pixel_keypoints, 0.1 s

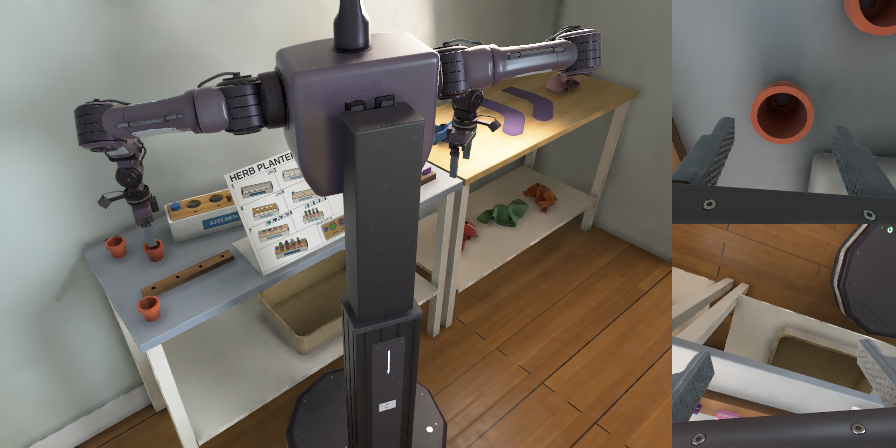R 368 -178 1544, 4 81 59, -48 54 -69, 110. L -540 30 1513, 4 80 59, -40 -53 75, 74. Base. Camera 985, -4 -80 -59

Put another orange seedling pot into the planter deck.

R626354500 L302465500311503500316529500 B500500500
